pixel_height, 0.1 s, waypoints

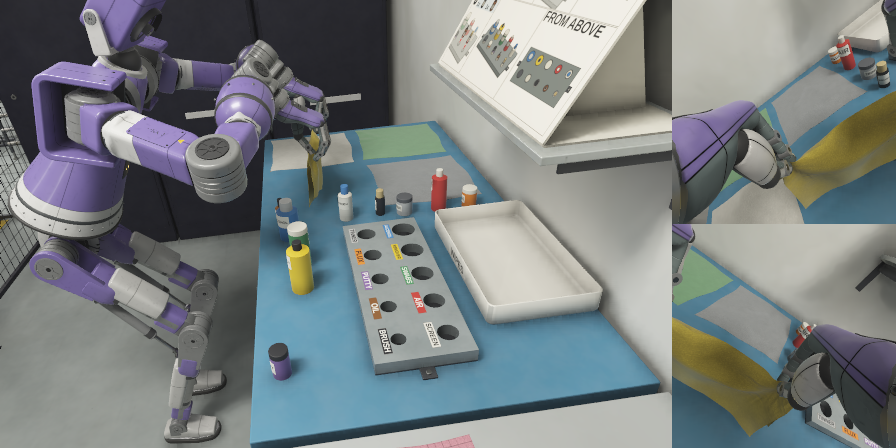R -90 448 1063, 6 100 0, 100 -6 6, 0, tips 14 47 121, 17 58 125, 3 54 124, -13 52 121. L -95 450 1244, 6 100 1, -100 6 -7, 0, tips 13 -42 122, 22 -51 126, 5 -53 124, -12 -47 122. Base. Camera 597, -4 52 85, 100 8 0

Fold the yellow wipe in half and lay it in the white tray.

R313151150500500501500t506525486i503481492m502493496r500501500 L313126148500500500500t507471485i496526487m499508496r500500500 B500499500
